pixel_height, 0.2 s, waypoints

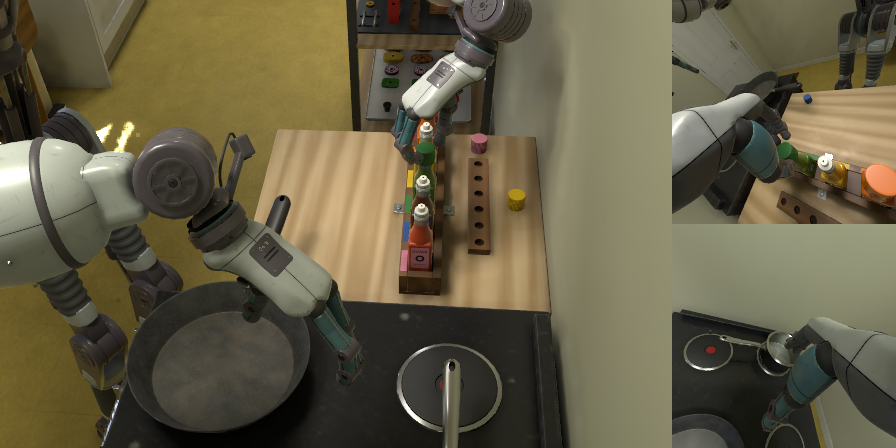R -84 759 571, 0 100 0, 83 0 -55, 119, tips 21 -14 152, 30 130 154, 6 130 155. L 106 892 1070, -1 100 2, 82 0 57, 37, tips 21 -29 153, 34 -87 155, 9 -86 154. Base. Camera 1084, -4 71 70, 100 5 0

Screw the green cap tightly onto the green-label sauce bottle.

R299336324500500500500i500500500m500500500 L425143192499446500501t500500500i500500500m500500500 B500500500
